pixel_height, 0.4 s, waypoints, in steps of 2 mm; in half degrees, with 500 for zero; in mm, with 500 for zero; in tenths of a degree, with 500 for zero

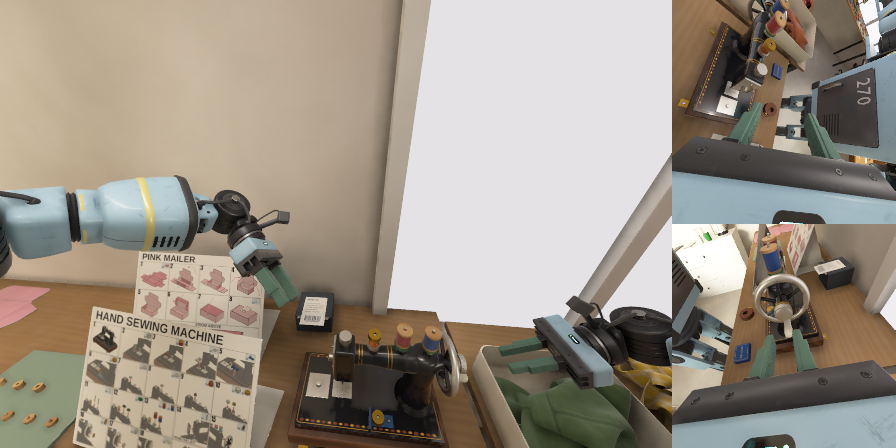R 348 439 276, -89 45 8, 9 1 100, 24. L -94 316 322, 62 62 -49, -9 -56 -82, 60. Base. Camera 1465, 0 45 89, 100 0 0

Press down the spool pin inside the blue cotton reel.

R484335544497501458476 L286294574 B500500500
